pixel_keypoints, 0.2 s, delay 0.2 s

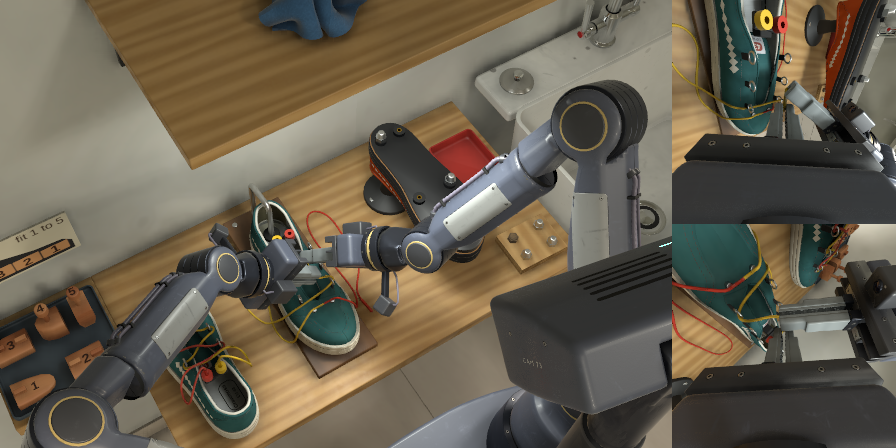R -41 53 1372, -80 11 59, -60 -6 -80, 4. L -41 81 1358, 60 6 80, 61 -68 -41, 4. Base. Camera 2135, 1 -53 -85

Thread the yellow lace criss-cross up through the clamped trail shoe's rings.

R536538499482548505466546494 L423574500477569501470581499 B500500500
